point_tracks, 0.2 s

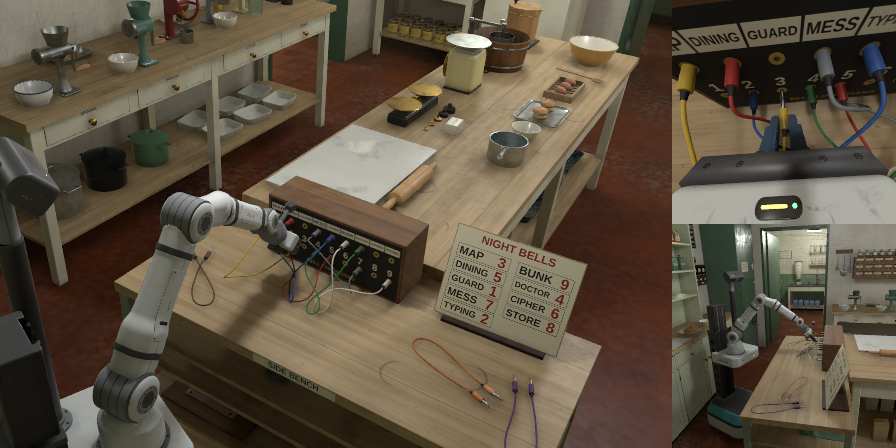R -132 76 2097, 30 37 88, 84 33 -43, 13. Base. Camera 1297, 6 -84 -54
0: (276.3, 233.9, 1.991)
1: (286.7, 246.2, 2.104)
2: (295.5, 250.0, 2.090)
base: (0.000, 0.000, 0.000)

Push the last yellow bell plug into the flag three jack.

0: (276.5, 238.4, 2.001)
1: (288.5, 251.2, 2.111)
2: (294.0, 253.6, 2.102)
